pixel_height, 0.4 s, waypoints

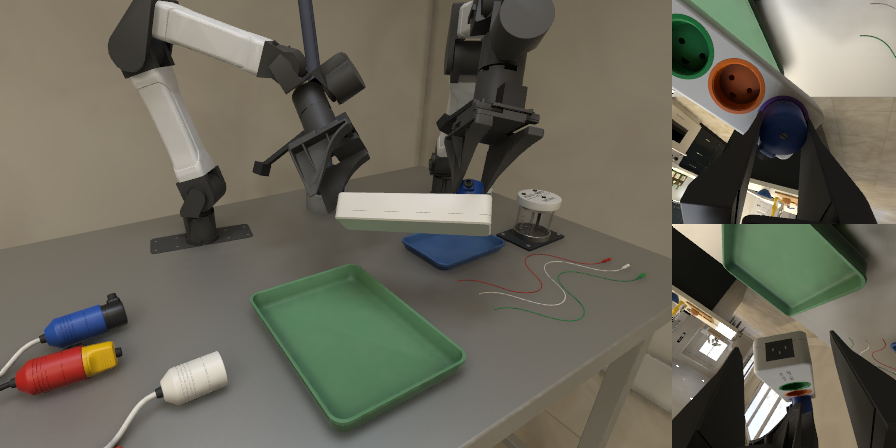R -24 236 597, 33 61 -72, 34 64 69, 75. L 184 194 528, -17 86 -48, 98 20 0, 35. Camera 386, 0 43 90, 100 0 0

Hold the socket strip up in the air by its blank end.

R321201146499501502499 L468187192500500500490
